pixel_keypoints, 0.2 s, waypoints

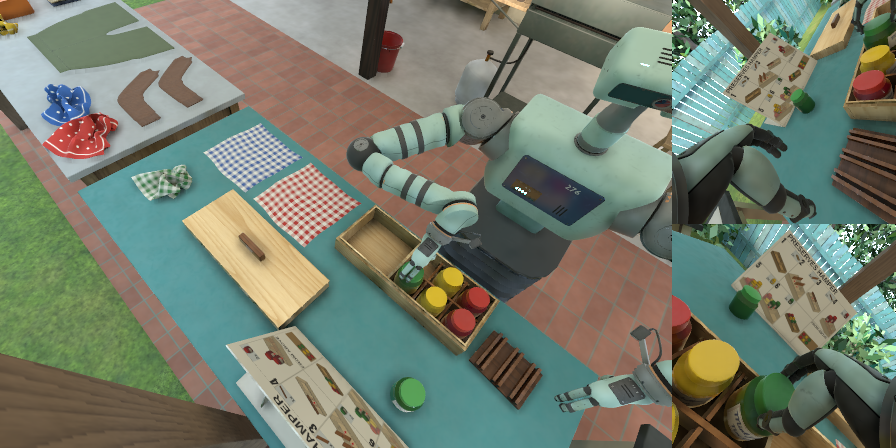R 207 125 831, -11 58 81, -74 50 -45, 48, tips 13 9 104, 18 70 105, 3 71 105. L 482 341 629, -6 55 83, 95 -23 23, 66, tips 13 0 104, 18 -78 105, 4 -78 105. Base. Camera 1646, 7 -55 -83

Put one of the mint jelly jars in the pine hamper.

R592535504583561499569578507t502540487i499474494m501486497 L788742500755740501720765499i500500500m500500500 B500501500
